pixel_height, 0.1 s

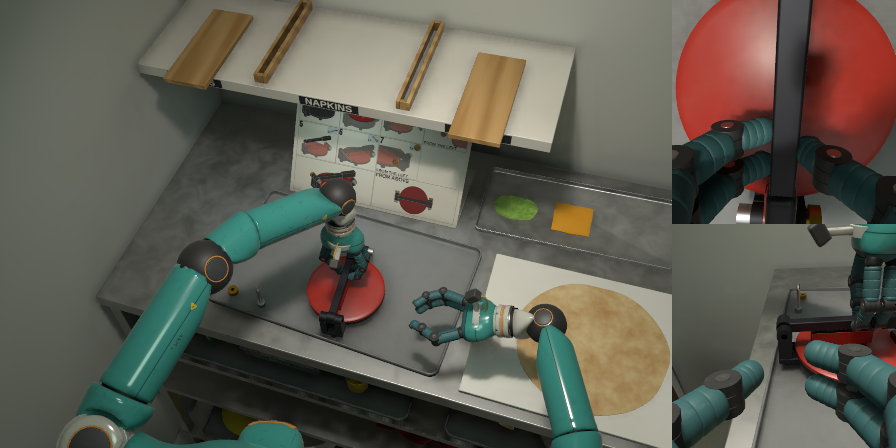R 70 1223 740, -93 26 27, 28 0 96, 24, tips 0 -21 146, 12 20 146, -12 20 147. L -74 1292 901, 1 100 -2, -96 2 26, 10, tips 0 14 145, 12 -13 146, -12 -13 146. Base. Camera 1374, -6 78 62, 100 7 0

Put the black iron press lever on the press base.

R419315151500500500501t500501499i500500500m500500499 L346269083501501501490t500478489i500519491m500517492
